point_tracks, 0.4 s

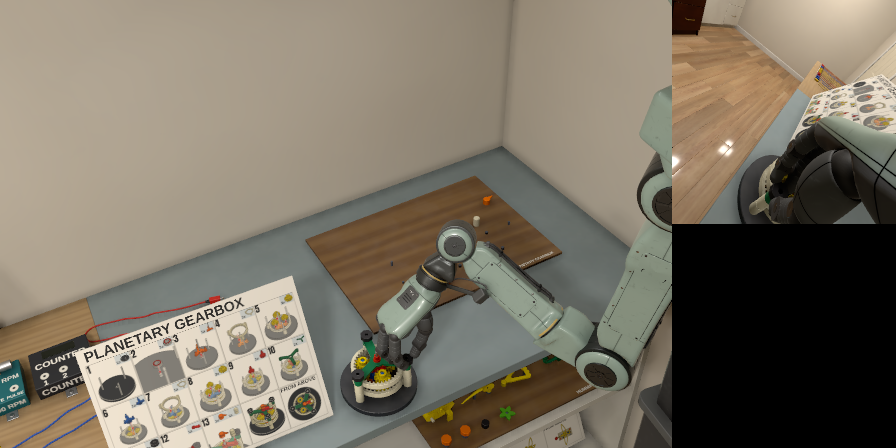R 141 261 1504, 7 77 63, -88 34 -32, 14, tips 18 38 148, 32 71 150, 8 72 150, -13 51 68. Base. Camera 1271, -8 -77 -64
0: (405.4, 312.5, 1.428)
1: (413.4, 351.3, 1.509)
2: (398.8, 358.2, 1.498)
3: (0.018, 0.038, 0.148)
4: (0.032, 0.071, 0.150)
5: (0.008, 0.072, 0.150)
6: (-0.013, 0.051, 0.068)
base: (0.000, 0.000, 0.000)

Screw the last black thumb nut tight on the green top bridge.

0: (405.9, 312.5, 1.428)
1: (411.2, 353.5, 1.505)
2: (401.4, 355.4, 1.503)
3: (0.022, 0.061, 0.140)
4: (0.029, 0.058, 0.145)
5: (0.007, 0.061, 0.145)
